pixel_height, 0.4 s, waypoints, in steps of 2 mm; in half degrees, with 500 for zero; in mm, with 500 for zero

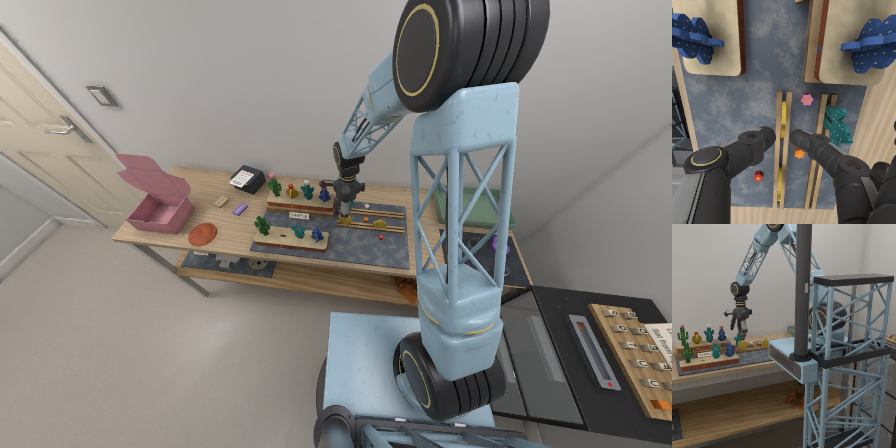R 41 712 595, 0 100 0, 13 0 99, 16, tips 0 -22 175, 30 122 158, 0 17 177, -30 119 162. Camera 1650, 0 81 59, 100 0 0

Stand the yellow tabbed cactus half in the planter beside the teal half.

R345210465500500500505t500499500i500503498m500504501r500502498
